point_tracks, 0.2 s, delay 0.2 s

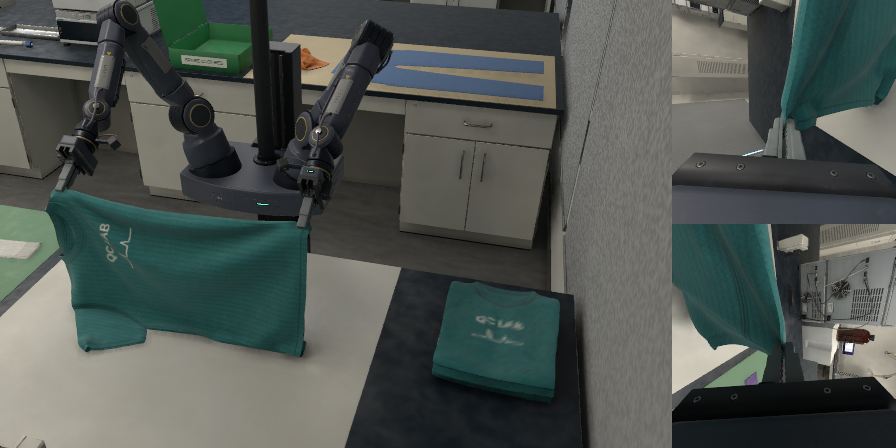R -669 -87 1645, -23 87 -44, -13 -47 -87, 3. L -74 2 1509, -23 87 -43, 13 46 88, 3. Base. Camera 1128, 0 -85 -53
0: (80.5, 147.2, 1.698)
1: (63.4, 190.0, 1.656)
2: (58.8, 185.0, 1.635)
10: (314.7, 178.5, 1.561)
11: (302.8, 226.1, 1.519)
12: (301.0, 221.3, 1.499)
base: (0.000, 0.000, 0.000)

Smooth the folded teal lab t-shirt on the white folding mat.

0: (91.2, 153.6, 1.746)
1: (75.2, 195.7, 1.706)
2: (71.0, 191.4, 1.686)
10: (319.2, 184.4, 1.611)
11: (307.8, 230.8, 1.570)
12: (306.3, 226.9, 1.552)
